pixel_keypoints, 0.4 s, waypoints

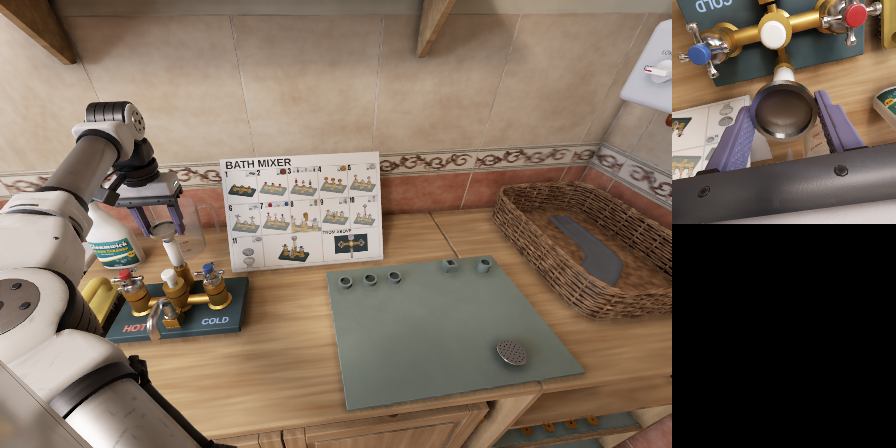R -364 10 623, 0 79 61, -99 7 -9, 56. Base. Head 28 37. Camera 1473, 0 -80 -61

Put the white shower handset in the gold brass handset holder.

R308437509346508507314511509 B500500500
